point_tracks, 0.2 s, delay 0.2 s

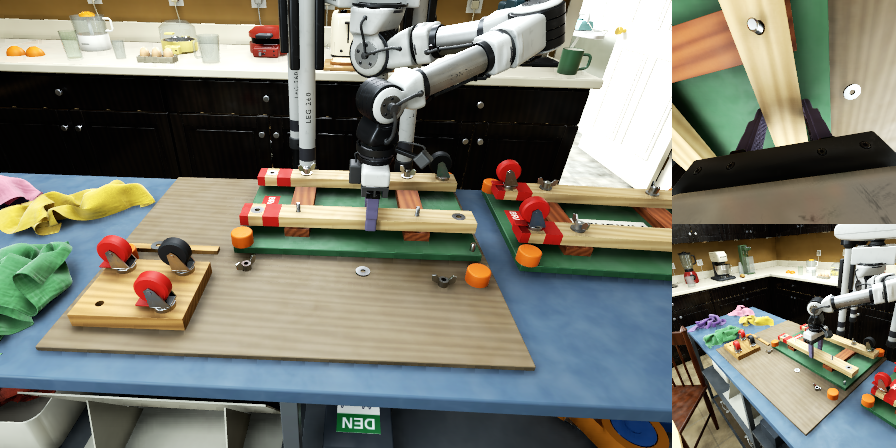R 66 -14 777, -3 84 55, -4 54 -84, 48. Base. Camera 1263, 2 -84 -54
0: (374.2, 158.5, 0.711)
1: (368.6, 206.8, 0.805)
2: (369.8, 225.1, 0.748)
base: (0.000, 0.000, 0.000)

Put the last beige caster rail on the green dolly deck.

0: (373.6, 159.1, 0.711)
1: (368.4, 205.1, 0.812)
2: (369.9, 228.0, 0.742)
